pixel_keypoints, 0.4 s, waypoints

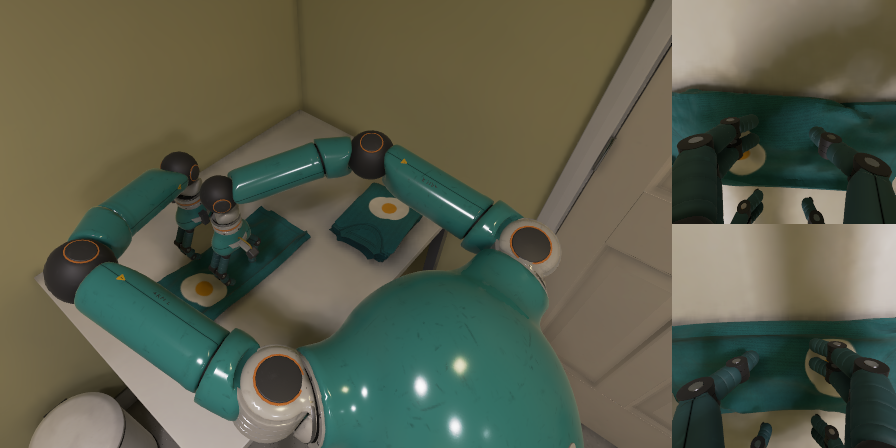R -221 100 977, 0 67 75, -64 57 -51, 55, tips 0 -37 146, 12 35 147, -12 36 147. L -314 46 1022, -1 66 75, 63 -58 52, 55, tips 0 37 146, 12 -36 146, -12 -35 147. Base. Camera 1646, 1 -66 -75

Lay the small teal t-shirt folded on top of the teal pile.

R398534537420564535394597533t500501500i500500500m500500500 L363497536387529534362560532t500500500i500500500m500500500
